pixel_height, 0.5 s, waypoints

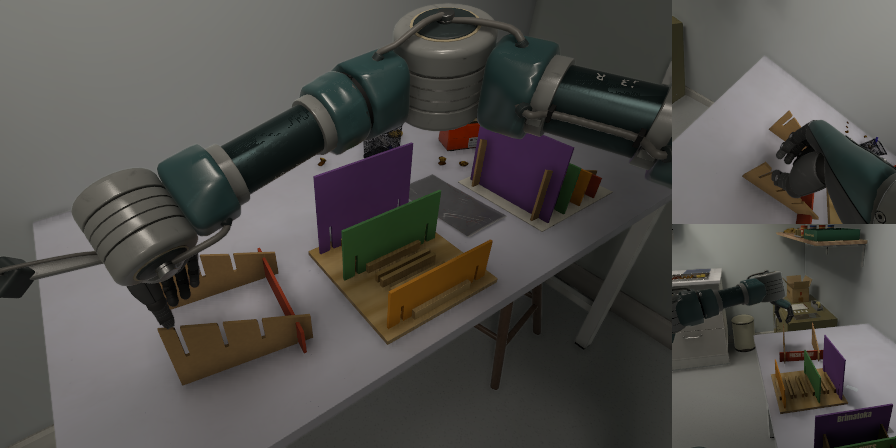R -226 394 350, -1 100 0, -44 0 90, 16, tips 15 31 125, 21 62 126, 4 63 125, -13 63 121, -28 65 109. Base. Camera 544, -2 61 79, 100 4 0

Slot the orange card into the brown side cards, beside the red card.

R173336101500501500500t500500500i500501500m500500500r500500500l500500500 B500500500
